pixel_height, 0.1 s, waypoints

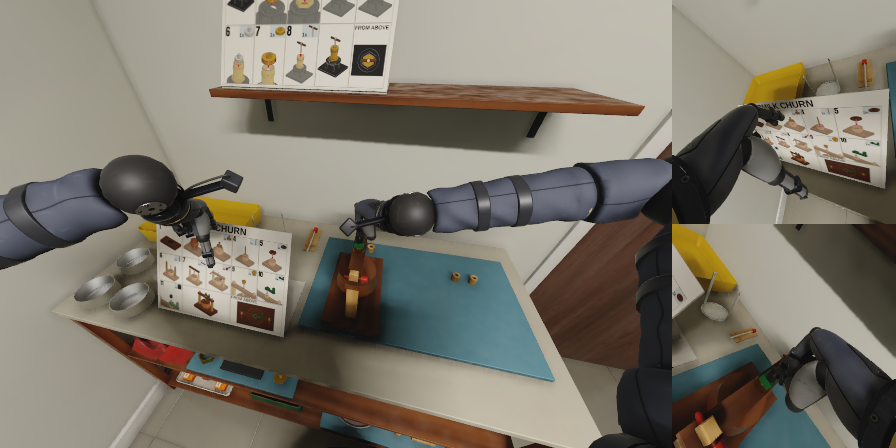R 64 378 433, -8 97 24, -30 -25 92, 0, tips 21 45 80, 17 48 124, 6 44 75, -10 40 66, -22 39 60. L -270 332 350, 0 100 0, 41 0 -91, 96, tips 15 13 123, 24 -106 124, 6 -106 125, -10 -40 66, -21 -39 59. Base. Camera 649, 0 63 78, 100 0 0

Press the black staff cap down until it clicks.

R362234266496500498500t500500501i500500501m500500501r500500500l500500500 L210241316499500500500t500500500i500501500m500500500r500500500l500500500
